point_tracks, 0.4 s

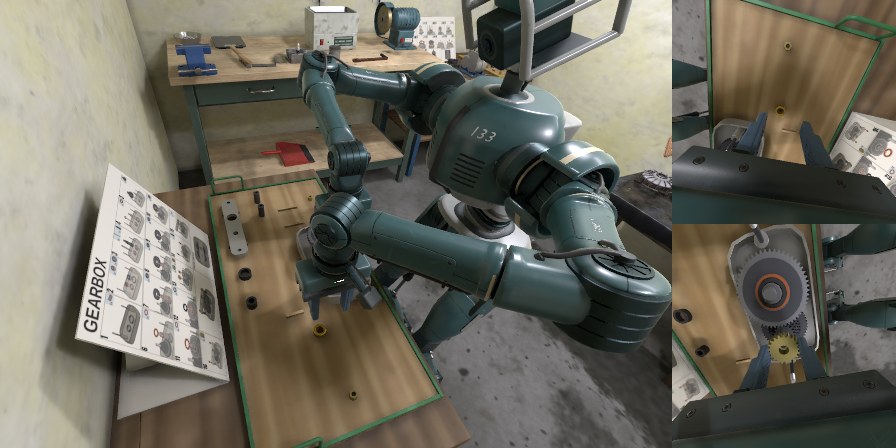R 8 33 753, -7 73 68, 93 -20 31, 38. L -11 148 589, -7 73 68, -93 20 -31, 46. Base. Camera 676, 7 -73 -68
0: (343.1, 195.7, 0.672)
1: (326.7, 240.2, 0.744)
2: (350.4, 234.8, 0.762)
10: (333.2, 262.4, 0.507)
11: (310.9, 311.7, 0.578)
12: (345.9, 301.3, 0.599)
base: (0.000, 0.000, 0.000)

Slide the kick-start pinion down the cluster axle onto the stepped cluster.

0: (342.8, 198.0, 0.676)
1: (328.6, 241.6, 0.749)
2: (348.2, 237.1, 0.764)
10: (333.5, 262.3, 0.507)
11: (311.1, 311.6, 0.578)
12: (346.1, 301.2, 0.599)
